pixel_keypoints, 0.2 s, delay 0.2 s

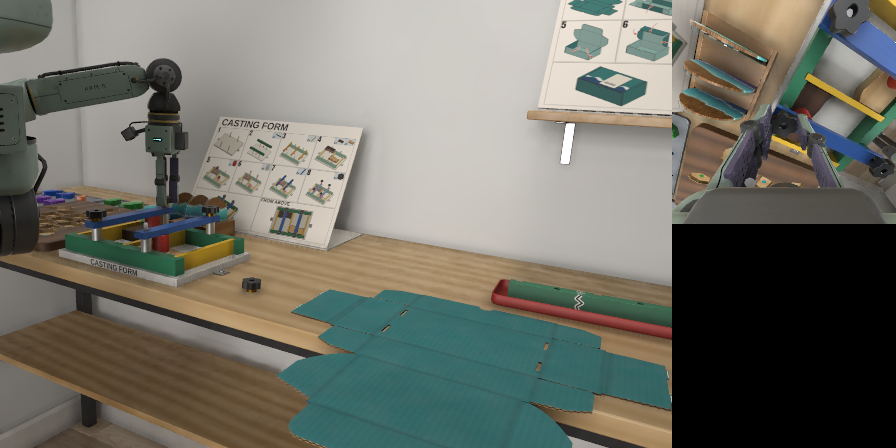R -363 -60 1171, -6 97 22, 0 22 -98, 31. Base. Camera 1173, 6 -97 -22

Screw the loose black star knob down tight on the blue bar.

R327371501333455484323456517 B500500500
